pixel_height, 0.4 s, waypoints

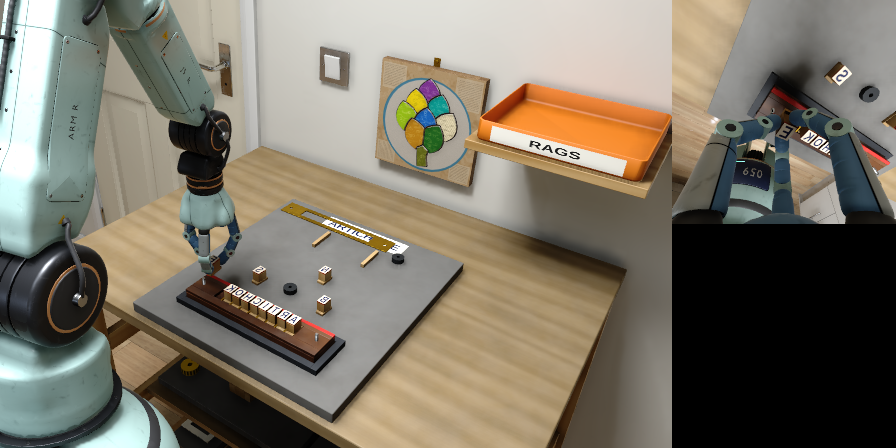R -199 638 885, 0 100 0, 87 0 -50, 15, tips 0 -12 144, 16 6 146, -16 6 146. Base. Camera 739, 2 53 85, 100 -4 0

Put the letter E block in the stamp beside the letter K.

R220273091500508499485t500504499i489497495m512497495 B500500500
